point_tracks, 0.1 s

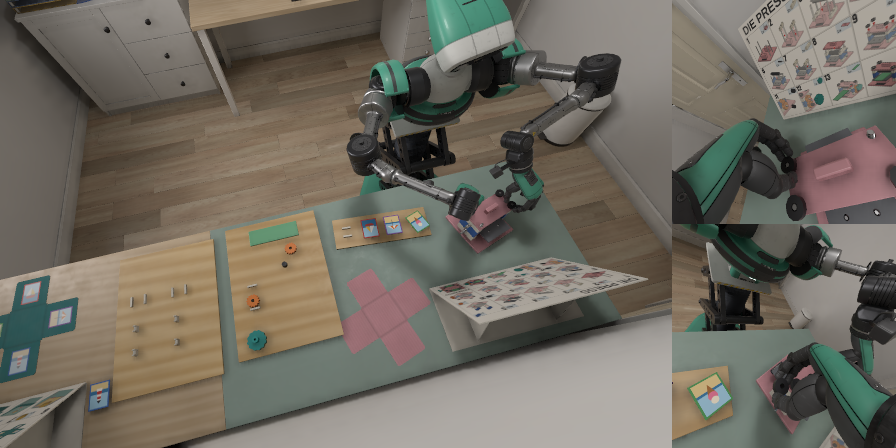R 359 -50 972, 4 43 90, 56 -76 34, 17, tips 15 31 124, 24 62 125, 6 63 124, -11 43 56, -22 42 51. L 557 -62 1003, 4 44 90, -67 -65 35, 21, tips 15 -26 125, 24 -62 125, 7 -62 126, -10 -41 66, -22 -39 60. Base. Camera 1021, -4 -43 -90
0: (465.9, 185.6, 0.864)
1: (450.2, 211.2, 0.966)
2: (455.5, 202.1, 0.979)
3: (0.015, 0.031, 0.124)
4: (0.024, 0.062, 0.125)
5: (0.006, 0.063, 0.124)
6: (-0.011, 0.043, 0.056)
7: (-0.022, 0.042, 0.051)
10: (532.3, 182.2, 0.895)
11: (506.9, 199.3, 1.010)
12: (518.2, 207.6, 0.996)
13: (0.015, -0.026, 0.125)
14: (0.024, -0.062, 0.125)
15: (0.007, -0.062, 0.126)
16: (-0.010, -0.041, 0.066)
17: (-0.022, -0.039, 0.060)
base: (0.000, 0.000, 0.000)

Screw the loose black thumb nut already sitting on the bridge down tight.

0: (465.8, 185.6, 0.864)
1: (451.2, 209.3, 0.969)
2: (454.3, 204.0, 0.976)
3: (0.017, 0.049, 0.118)
4: (0.022, 0.055, 0.123)
5: (0.005, 0.054, 0.120)
7: (-0.021, 0.041, 0.052)
10: (532.3, 182.4, 0.895)
11: (510.1, 200.5, 1.008)
12: (515.1, 206.0, 0.999)
13: (0.017, -0.049, 0.118)
14: (0.022, -0.055, 0.122)
15: (0.006, -0.053, 0.121)
16: (-0.010, -0.041, 0.063)
17: (-0.021, -0.040, 0.058)
